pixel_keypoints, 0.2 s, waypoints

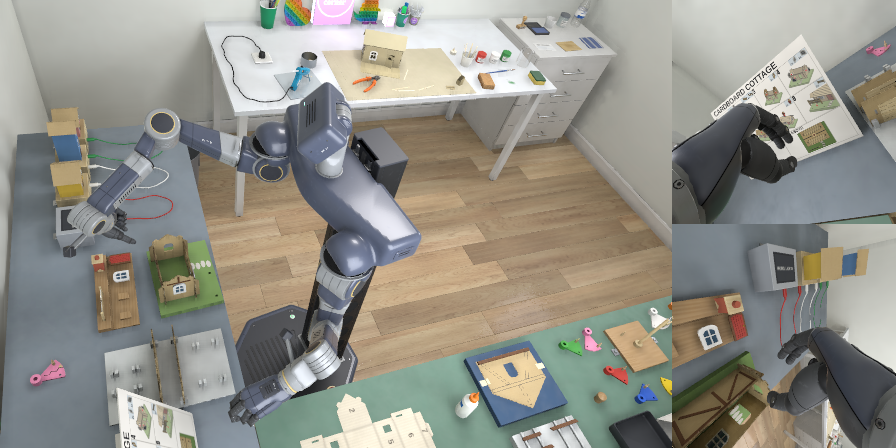R -608 34 1475, 41 42 81, -68 -46 58, 49, tips 14 15 124, 24 79 126, 6 79 125, -10 40 66, -21 40 59. L -219 445 1202, -45 70 55, 76 -2 65, 18, tips 15 -30 125, 23 -63 125, 6 -63 126, -9 -40 65, -22 -39 60. Base. Camera 2147, 17 -65 -74

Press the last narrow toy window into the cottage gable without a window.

R262502519290545518284524517t500500500i500500500m500500500r500500500l499500500 L426738500415775502399783498t500500499i500501500m500500499r500500500l501499500 B500500500
